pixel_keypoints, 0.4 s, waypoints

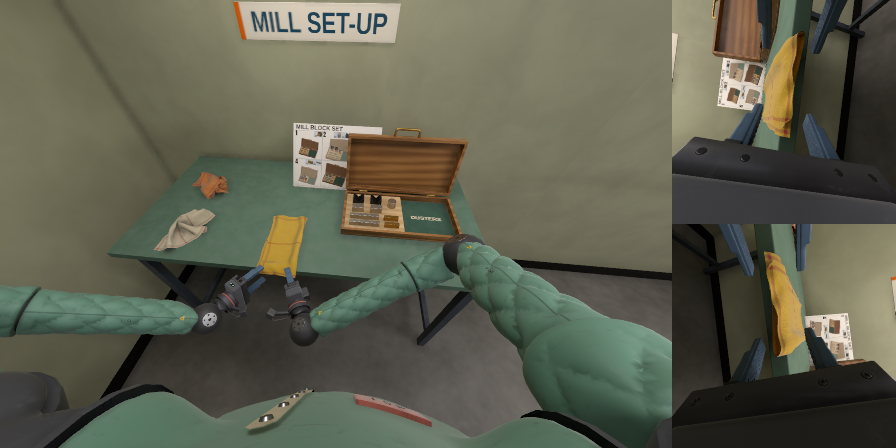R -168 190 805, -37 -56 74, -6 -79 -62, 56. L -273 184 811, 55 -48 68, -10 78 62, 57. Base. Head 3 47. Camera 1586, 0 -68 -74

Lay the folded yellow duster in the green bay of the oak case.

R460612512 L400603512 B500500500 E501499
